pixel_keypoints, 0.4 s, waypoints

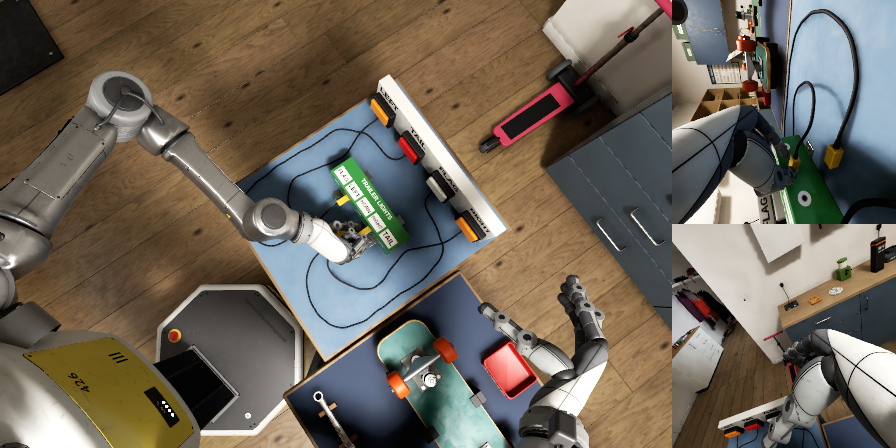R 252 96 549, -27 -70 66, 96 -18 20, 104, tips 9 -10 133, 25 112 135, 7 113 135, -11 113 131. L 54 20 956, 66 -34 67, -55 -82 13, 6, tips 16 -36 133, 18 -68 134, 7 -49 67, -11 -46 60. Camera 1004, -1 -16 -99

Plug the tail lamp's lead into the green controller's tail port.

R755742500651625500734594500 L459550480493508482502526481t499506501i499497501m500502510r500502507
